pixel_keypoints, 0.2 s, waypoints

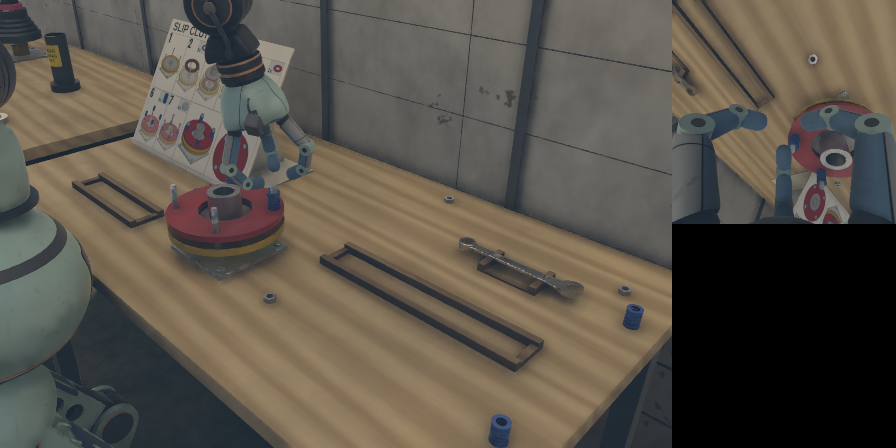R -85 -65 899, 23 84 49, -90 0 43, 39, tips 0 -28 133, 24 14 133, -24 14 132. Base. Camera 544, 0 -88 -48

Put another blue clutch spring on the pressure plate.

R415313499457430501424432499t500500500i500500500m500500500 B500461501
